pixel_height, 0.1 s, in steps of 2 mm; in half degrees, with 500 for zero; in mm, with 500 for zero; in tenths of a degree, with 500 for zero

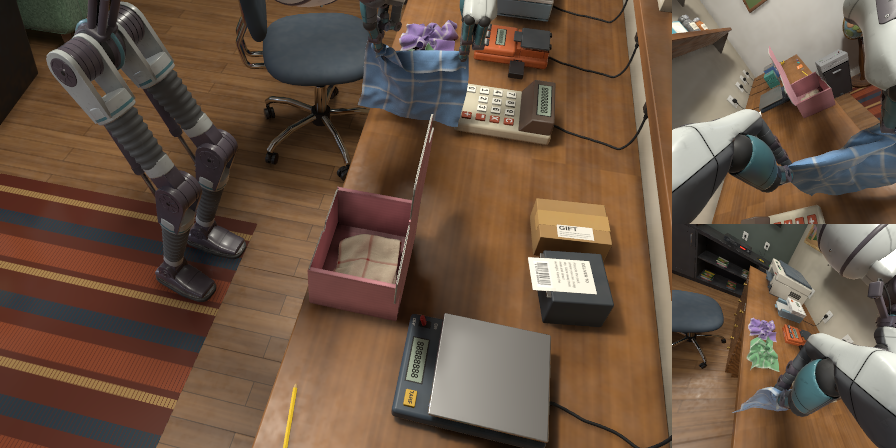R 98 751 1202, 0 100 0, 68 0 73, 0, tips 17 50 153, 31 62 155, 9 56 79. L 284 749 1164, -4 100 0, 6 0 100, 0, tips 23 -48 154, 27 -67 156, 9 -56 79. Base. Camera 1743, 0 75 66, 100 0 0

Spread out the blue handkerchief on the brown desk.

R379052484500497500500t506517494i497484493m500500500 L466062485500501500500t500481493i501521492m500500500 B500500500
